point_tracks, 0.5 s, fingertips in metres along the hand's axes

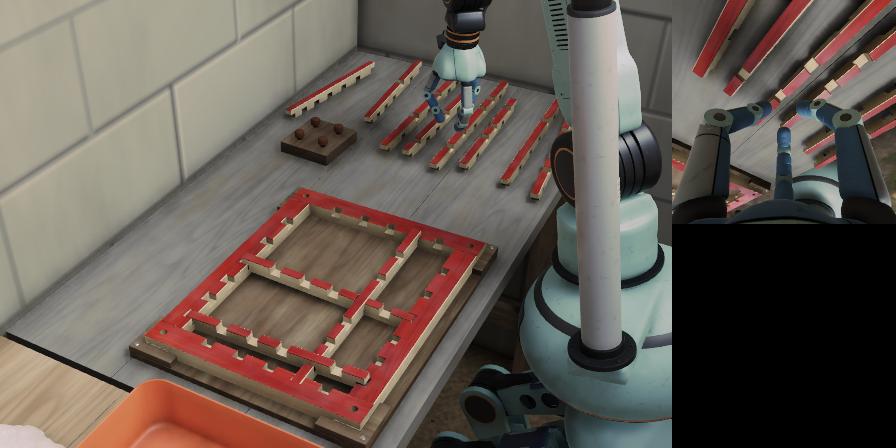R 221 -200 1681, -1 82 57, 97 16 -20, 33, tips 0 -25 147, 21 12 146, -21 12 147. Base. Camera 889, 0 -82 -58
0: (459.1, 57.2, 1.612)
1: (439.1, 114.6, 1.686)
2: (467.2, 118.4, 1.675)
3 thumb: (0.000, -0.025, 0.147)
4 index: (0.021, 0.012, 0.146)
5 middle: (-0.021, 0.012, 0.147)
base: (0.000, 0.000, 0.000)

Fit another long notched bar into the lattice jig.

0: (479.4, 41.3, 1.695)
1: (461.1, 95.3, 1.774)
2: (486.5, 101.1, 1.754)
3 thumb: (0.000, -0.024, 0.147)
